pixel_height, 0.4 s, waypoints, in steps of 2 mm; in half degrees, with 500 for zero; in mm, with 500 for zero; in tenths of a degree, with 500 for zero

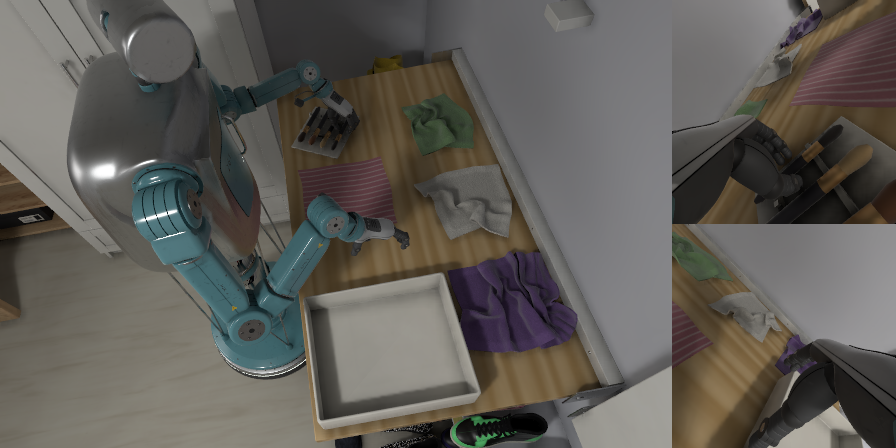R 1 962 548, 0 100 0, 98 0 18, 96, tips 15 -12 123, 21 106 124, 4 106 125. L -93 1104 1089, 0 100 0, -92 0 39, 27, tips 16 -26 125, 21 -68 125, 4 -67 125. Base. Camera 1915, -9 84 54, 99 11 0

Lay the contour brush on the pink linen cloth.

R378246476t500500500i500500500m500500500 L342129401500500500499t500500500i500500500m499500500 B500500500
